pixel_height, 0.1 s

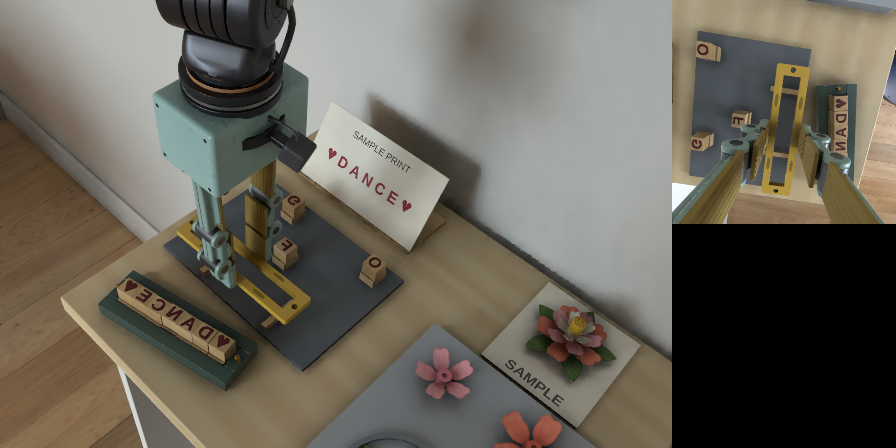R -64 644 508, 0 100 1, -67 1 -74, 41. Camera 727, 5 76 65, 100 -7 0

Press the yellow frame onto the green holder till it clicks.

R200272085499488500489
